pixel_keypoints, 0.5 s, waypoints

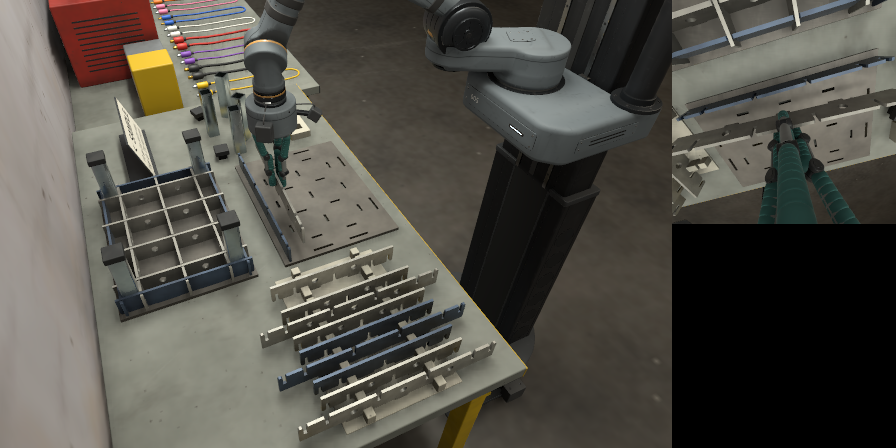R -129 -100 1104, 0 72 69, -79 -43 44, 11. Base. Camera 783, 0 -72 -70

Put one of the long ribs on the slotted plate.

R437380525445448526438443521
